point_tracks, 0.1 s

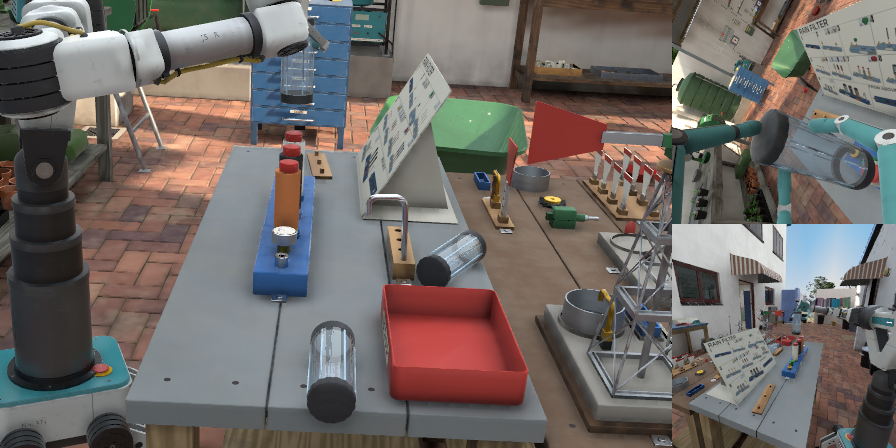R -67 -341 1476, 10 0 99, -9 100 0, 58, tips 0 -33 198, 31 19 199, -31 19 199. Base. Camera 574, 6 -93 -36
0: (286.3, 13.6, 1.357)
1: (298.9, 9.0, 1.476)
2: (295.1, 52.6, 1.476)
3: (0.000, -0.033, 0.198)
4: (0.031, 0.019, 0.199)
5: (-0.031, 0.019, 0.199)
base: (0.000, 0.000, 0.000)

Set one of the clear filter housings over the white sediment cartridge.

0: (286.0, 39.3, 1.382)
1: (298.8, 35.2, 1.500)
2: (295.3, 70.2, 1.502)
3: (0.000, -0.012, 0.193)
4: (-0.005, 0.002, 0.187)
5: (0.005, 0.002, 0.187)
